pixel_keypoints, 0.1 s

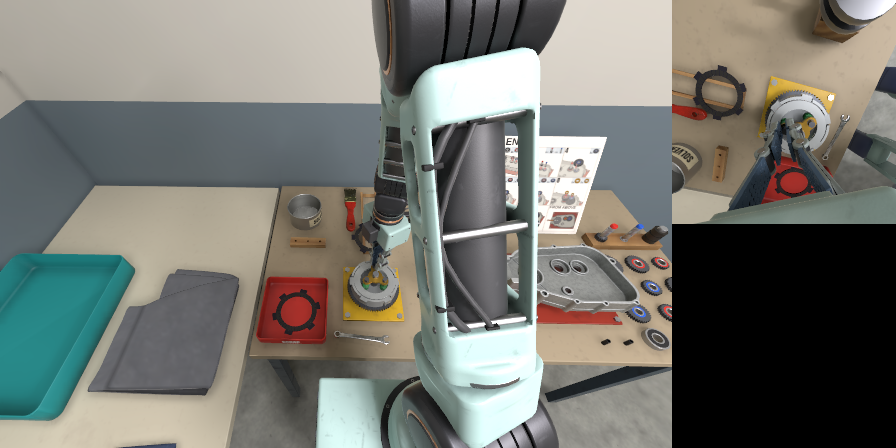R 106 94 740, 0 63 77, 48 68 -56, 9. Base. Camera 753, 0 -63 -77

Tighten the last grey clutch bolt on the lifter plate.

R547511500538550497544558503 B500500500
